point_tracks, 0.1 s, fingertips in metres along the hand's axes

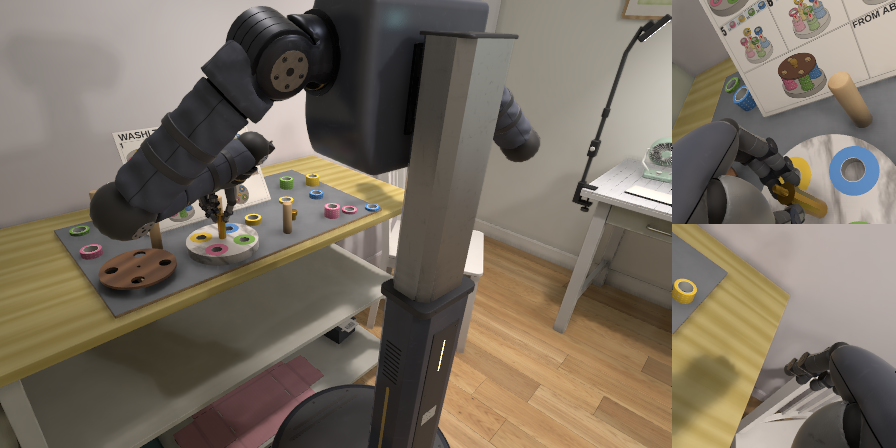R 255 -328 1314, -4 89 45, -64 -37 67, 96, tips 15 -12 123, 21 106 124, 4 106 125, -13 107 122, -28 104 102. L -283 -18 1012, -6 88 47, 93 22 -29, 11, tips 15 -35 124, 23 -62 125, 6 -60 124, -10 -43 56, -22 -42 51. Base. Camera 550, 4 -89 -45
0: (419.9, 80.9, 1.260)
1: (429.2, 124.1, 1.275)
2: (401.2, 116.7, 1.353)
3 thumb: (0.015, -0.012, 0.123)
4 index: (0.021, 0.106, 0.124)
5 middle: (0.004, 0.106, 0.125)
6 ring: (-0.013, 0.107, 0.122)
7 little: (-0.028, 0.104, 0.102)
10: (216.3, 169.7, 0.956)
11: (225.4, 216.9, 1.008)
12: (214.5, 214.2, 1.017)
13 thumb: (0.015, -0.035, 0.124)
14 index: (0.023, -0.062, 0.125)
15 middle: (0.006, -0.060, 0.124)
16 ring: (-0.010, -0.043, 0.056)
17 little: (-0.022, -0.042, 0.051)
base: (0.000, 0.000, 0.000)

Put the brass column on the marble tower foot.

0: (419.8, 80.9, 1.260)
1: (429.1, 124.1, 1.275)
2: (401.1, 116.7, 1.353)
10: (216.0, 169.8, 0.956)
11: (222.4, 216.9, 1.007)
12: (216.7, 214.4, 1.017)
13 thumb: (0.017, -0.044, 0.121)
14 index: (0.022, -0.056, 0.123)
15 middle: (0.006, -0.059, 0.124)
16 ring: (-0.011, -0.042, 0.056)
17 little: (-0.021, -0.041, 0.051)
